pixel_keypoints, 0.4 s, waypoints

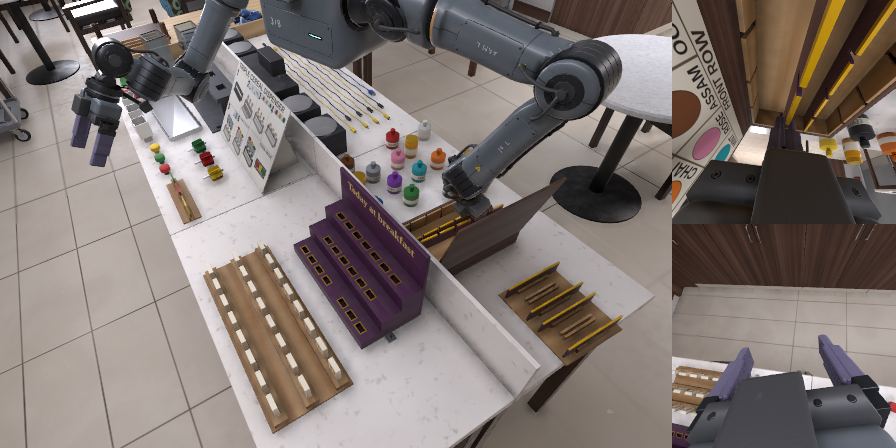R -543 -160 898, -40 88 27, -72 -48 51, 94. L 384 -20 1105, 46 41 78, -48 -62 62, 3. Base. Camera 922, -6 -68 -73

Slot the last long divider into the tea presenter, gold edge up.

R267312500 L628463507637488504641494508 B500500500
